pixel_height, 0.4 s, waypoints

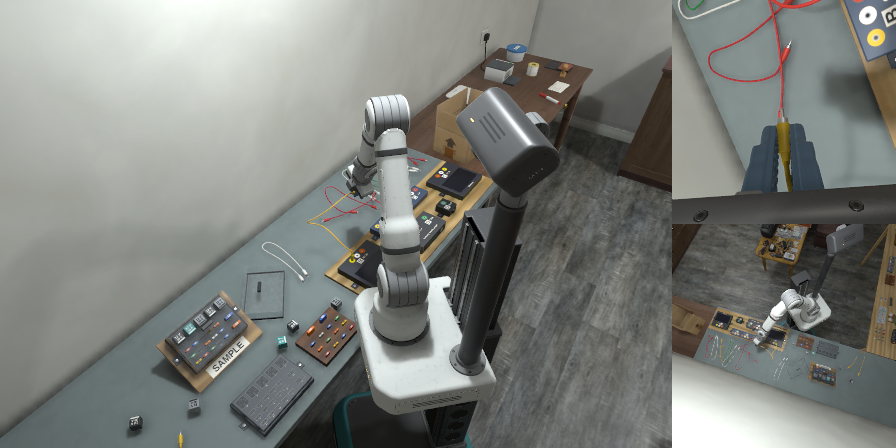R 29 1061 1310, -16 87 47, 45 49 -75, 9. Base. Camera 1279, -3 68 73, 100 4 0

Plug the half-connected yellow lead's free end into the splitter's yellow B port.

R377191211478529534491 B500500500
